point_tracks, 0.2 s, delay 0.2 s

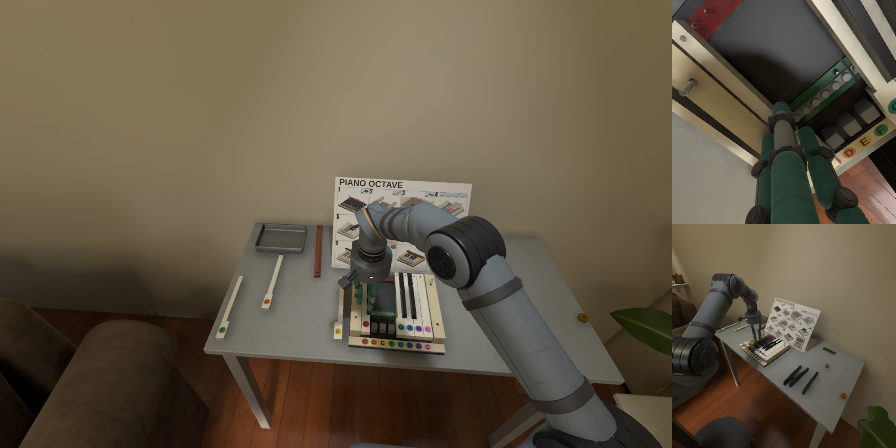R 86 215 861, 1 74 67, 100 5 -7, 26. Base. Camera 796, 0 -75 -67
0: (368.5, 272.4, 0.781)
1: (357.5, 298.9, 0.862)
2: (373.8, 300.0, 0.859)
base: (0.000, 0.000, 0.000)

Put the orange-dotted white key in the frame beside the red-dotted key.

0: (355.3, 262.2, 0.770)
1: (343.6, 290.0, 0.852)
2: (363.7, 291.3, 0.848)
